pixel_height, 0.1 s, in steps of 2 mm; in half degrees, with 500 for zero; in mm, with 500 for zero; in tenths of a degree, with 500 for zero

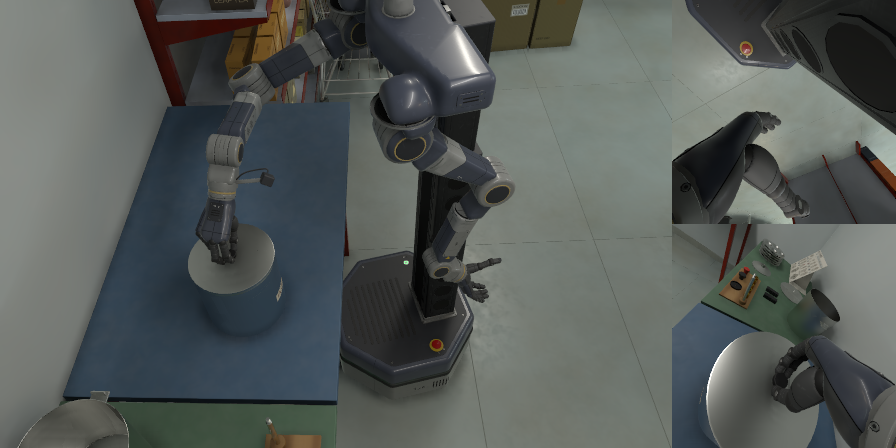R -310 1016 770, -1 100 -4, -27 -4 -96, 18, tips 15 28 124, 23 61 125, 6 61 125, -11 42 56, -22 41 51. L 360 1406 946, 96 19 21, 19 -98 4, 96, tips 15 21 118, 21 -115 119, 4 -115 120, -13 -116 117, -28 -113 96. Base. Camera 2051, -5 77 64, 100 7 0

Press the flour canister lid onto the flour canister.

R230254514501500500485t503524492i498487495m500488495r500500500l501499501 L490274323500500500500t500500500m500499501r500500500 B500500500
